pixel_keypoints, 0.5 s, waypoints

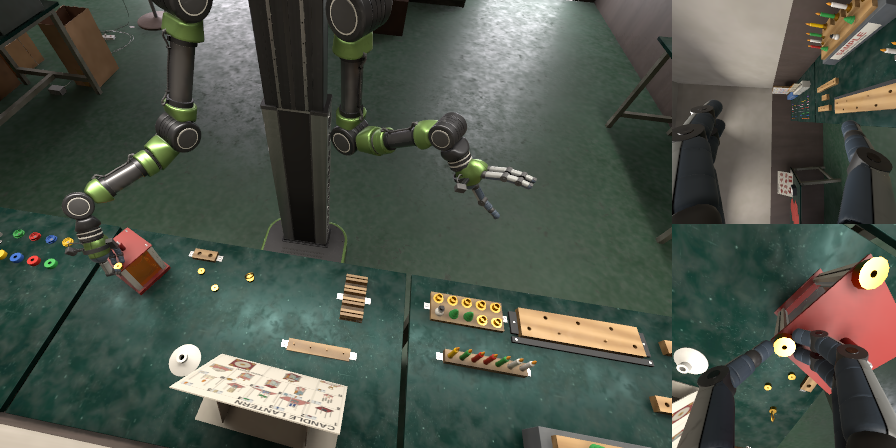R -699 132 1099, -4 57 82, -32 -78 53, 20, tips 0 -20 145, 12 18 147, -12 18 147. L 443 -64 877, 77 60 -23, -14 50 86, 126, tips 0 75 145, 12 -74 147, -12 -74 147. Base. Camera 1176, 3 -58 -81

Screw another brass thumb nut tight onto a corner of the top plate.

R262530501290560510274559490t500497500i500504500m500504500 L632422499656484500689436500 B500500500
